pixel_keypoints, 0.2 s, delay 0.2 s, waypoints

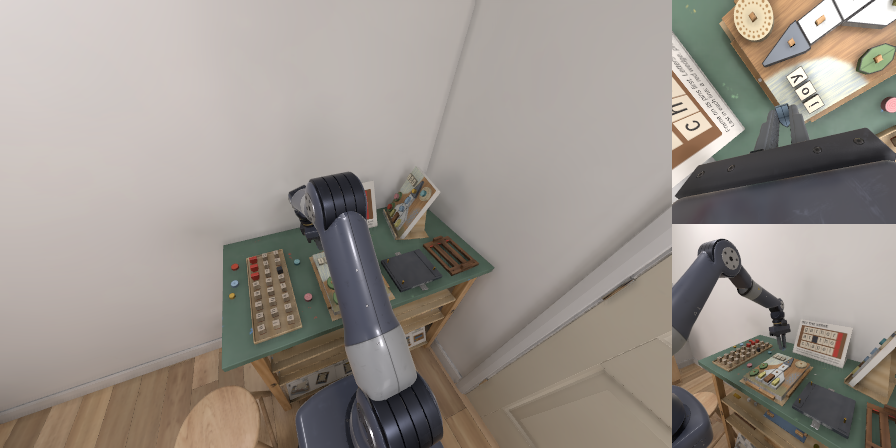R -58 79 864, 24 73 65, 5 65 -75, 17. Base. Camera 702, 0 -76 -65

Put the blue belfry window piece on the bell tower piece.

R482498489491532475490537490 B500500500
